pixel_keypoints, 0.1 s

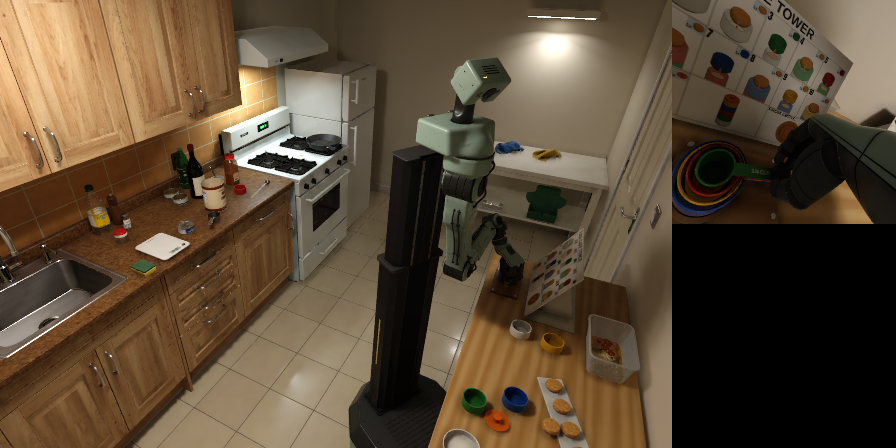R 771 233 1826, 0 86 52, 62 41 -67, 23, tips 20 35 149, 31 76 150, 8 78 150, -13 52 67. Base. Camera 2085, 1 -86 -52

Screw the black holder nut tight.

R676544500665572502675581497t500501500i500501500m500500500r500500500 B500500500
